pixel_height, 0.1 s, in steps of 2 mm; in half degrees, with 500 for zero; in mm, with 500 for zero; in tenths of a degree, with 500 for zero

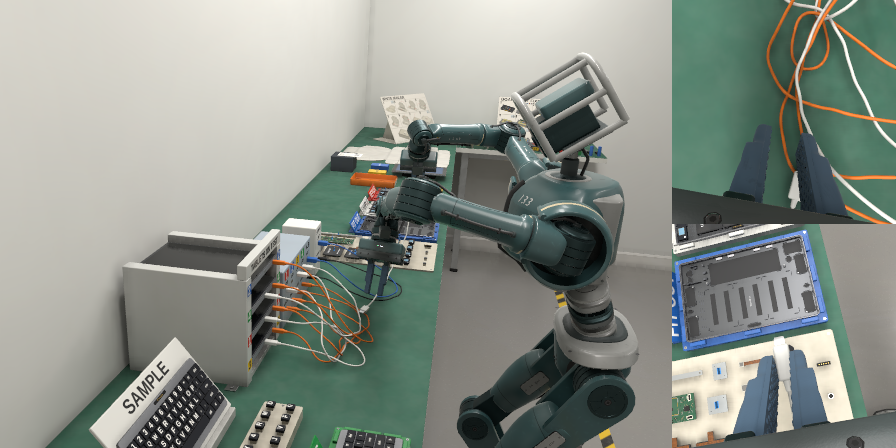R 281 500 1954, 11 86 50, 98 -1 -19, 11. L 118 639 1425, -17 86 -48, -94 0 34, 22. Base. Camera 1544, 1 31 95, 100 -4 0

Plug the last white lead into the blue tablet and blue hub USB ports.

R417182522500500500489 L369288445500507500500 B500500500
